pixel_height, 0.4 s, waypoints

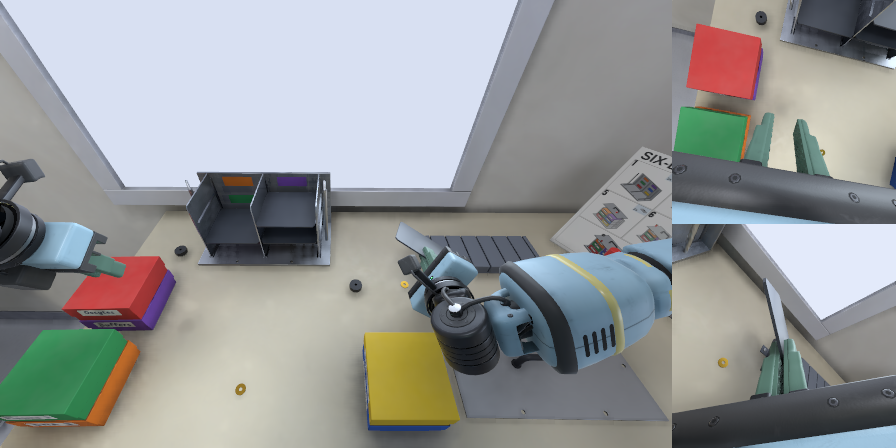R 181 418 342, 8 36 93, 47 -84 29, 3. L -345 324 239, 0 93 38, 100 1 -1, 24. Base. Head 0 44. Camera 592, 0 70 72, 100 0 0

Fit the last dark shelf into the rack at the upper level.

R425254175500500500497 L102268268500500500500 B487536500 E500500
